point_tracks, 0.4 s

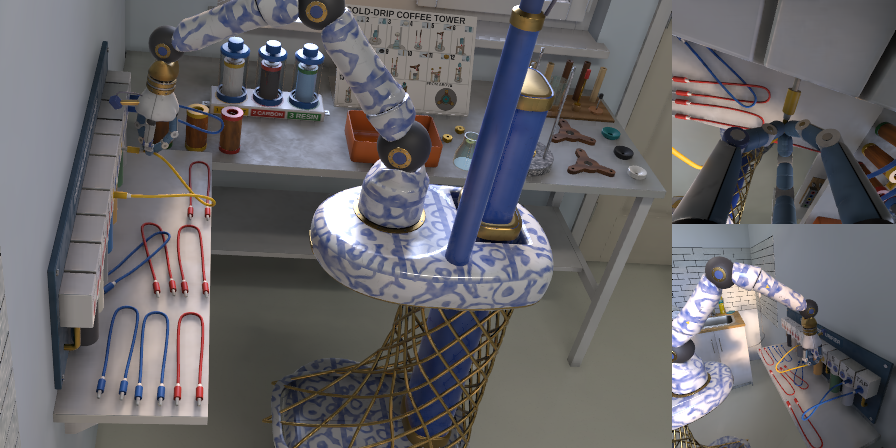R -403 -165 1918, -25 78 57, 10 -56 82, 2, tips 0 -8 145, 7 5 147, -8 6 144. Base. Camera 1253, 14 -79 -59
0: (157.4, 99.4, 1.849)
1: (148.4, 149.5, 1.909)
2: (151.2, 144.6, 1.927)
3: (0.000, -0.008, 0.145)
4: (0.007, 0.005, 0.147)
5: (-0.008, 0.006, 0.144)
base: (0.000, 0.000, 0.000)

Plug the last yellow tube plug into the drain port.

0: (151.5, 96.8, 1.838)
1: (144.4, 147.1, 1.900)
2: (147.5, 142.6, 1.916)
3: (0.000, 0.007, 0.138)
4: (-0.013, -0.007, 0.133)
5: (0.002, -0.001, 0.136)
